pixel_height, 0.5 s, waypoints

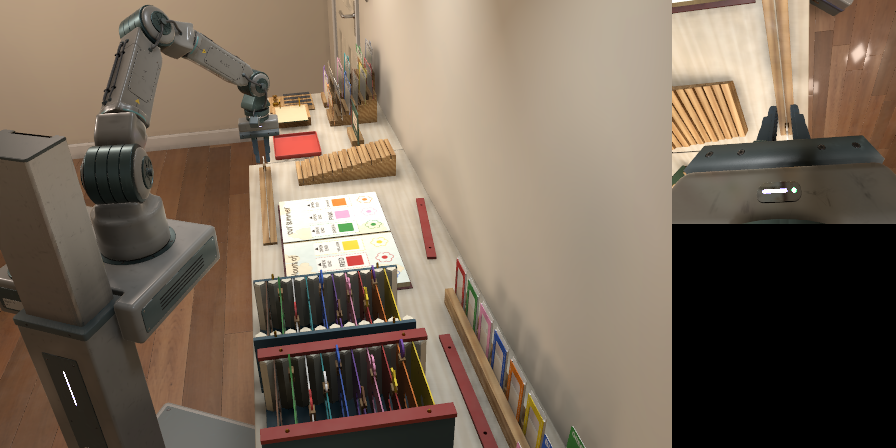R -253 761 1642, 0 100 0, -99 0 -12, 18. Base. Camera 847, -3 52 85, 100 5 0

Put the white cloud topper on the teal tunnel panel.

R262153076501499500500 B500500500
